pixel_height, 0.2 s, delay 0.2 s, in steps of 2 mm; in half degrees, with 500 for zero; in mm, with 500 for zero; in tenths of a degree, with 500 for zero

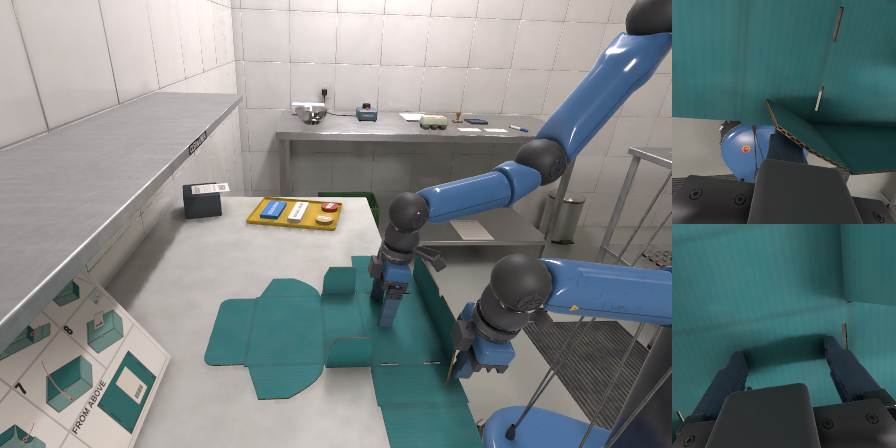R 113 521 689, -15 99 -1, -8 0 100, 85. L 231 506 502, -12 96 24, -4 -25 97, 0. Base. Camera 1387, 1 43 90, 100 -3 0

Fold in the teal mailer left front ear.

R380311426500499499501 L432344440500500500500 B500500500
